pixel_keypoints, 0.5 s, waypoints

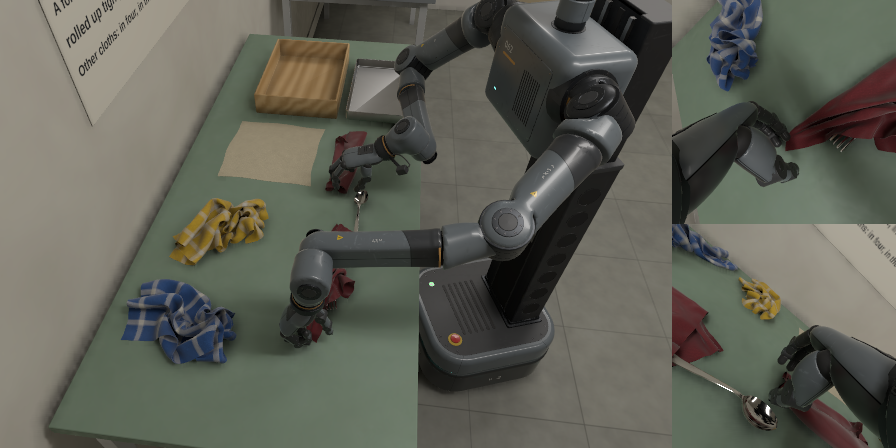R 30 -104 1335, -25 65 72, -97 -23 -12, 39, tips 17 18 124, 26 73 124, 6 73 125, -13 41 67. L -42 232 1062, 48 60 64, 88 -32 -36, 36, tips 17 -20 124, 26 -73 125, 6 -73 124, -13 -40 67. Base. Camera 963, 1 -68 -73

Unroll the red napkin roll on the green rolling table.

R498409453509463452490463461t500502499i500500500m500500500r500500501 L450620502493657501467667503t500500500i501494501m500500500r500500500 B500500500
